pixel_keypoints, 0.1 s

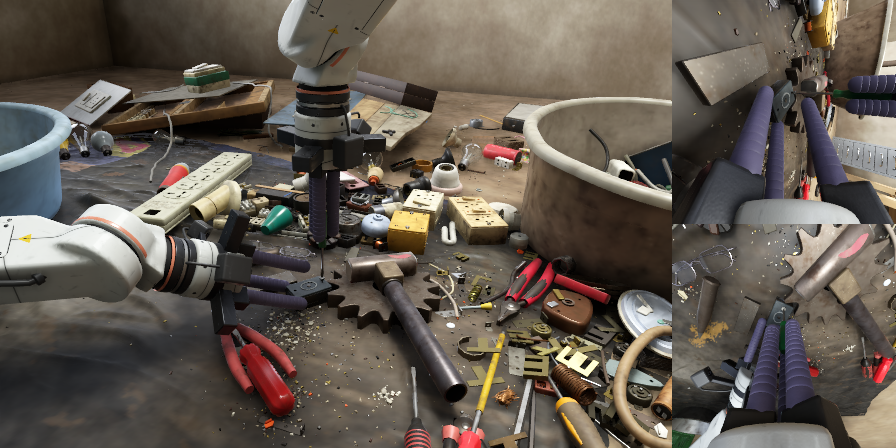R -18 7 650, -2 91 42, 97 -9 22, 11. L -56 83 661, 76 21 62, 39 -91 -16, 40. Camera 388, 2 -91 -42

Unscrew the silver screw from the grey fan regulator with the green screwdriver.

R486376501475509502495506500 L378573504465570506451617503
